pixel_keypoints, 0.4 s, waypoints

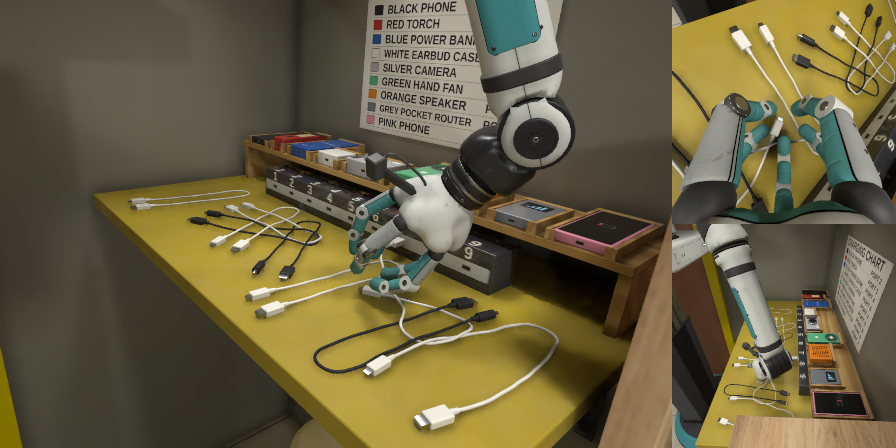R 48 51 608, -61 59 53, 64 -3 77, 39, tips 0 -28 146, 26 -8 147, 16 22 146, -16 22 146, -26 -9 146. Base. Camera 300, 5 -94 -34

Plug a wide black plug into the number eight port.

R594486528515571521543562527t500497500i503499500m502502500r498502500l497499500 B500500500
